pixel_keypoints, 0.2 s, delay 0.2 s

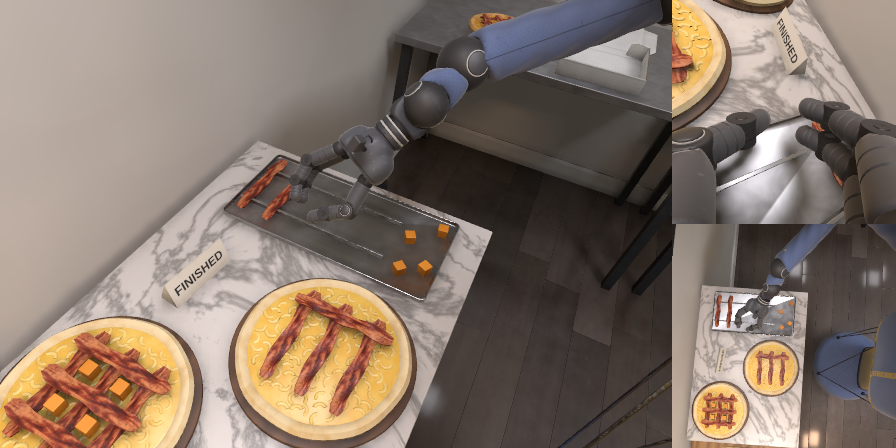R -47 -38 865, -75 62 24, -54 -78 31, 26, tips 0 -25 177, 15 23 178, -15 23 178. Base. Camera 702, 6 -69 -72

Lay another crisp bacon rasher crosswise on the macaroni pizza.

R504360575474446555454420548i500500500m500500500 B500500500
